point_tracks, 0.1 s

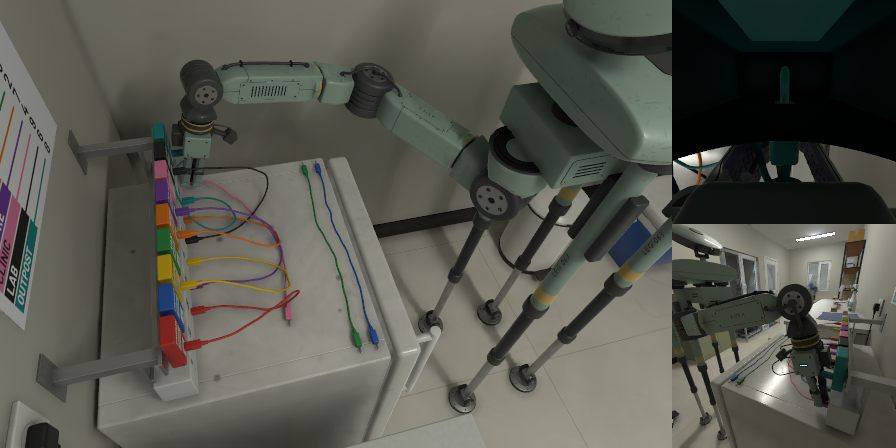R -330 -108 1053, -30 65 70, -25 -76 59, 11. Base. Camera 821, 5 -62 -78
0: (194.7, 134.6, 0.969)
1: (190.5, 180.5, 1.044)
2: (189.6, 170.9, 1.062)
base: (0.000, 0.000, 0.000)

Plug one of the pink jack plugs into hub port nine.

0: (195.1, 134.3, 0.969)
1: (191.6, 181.9, 1.041)
2: (190.3, 168.9, 1.066)
